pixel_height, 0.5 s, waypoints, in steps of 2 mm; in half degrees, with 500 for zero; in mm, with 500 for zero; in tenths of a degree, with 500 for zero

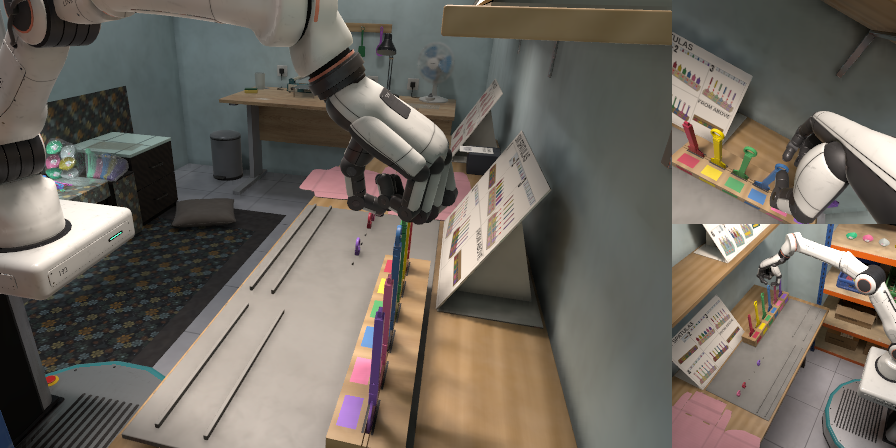R 83 252 566, -2 98 17, 96 7 -25, 8, tips 24 46 154, 25 88 157, 9 62 105, -14 57 94, -30 55 84. Base. Camera 1315, 1 42 91, 100 -3 0

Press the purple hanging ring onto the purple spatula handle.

R355180538490510507499t500500500i500500500m500500499r500500500l500501500 B500500500
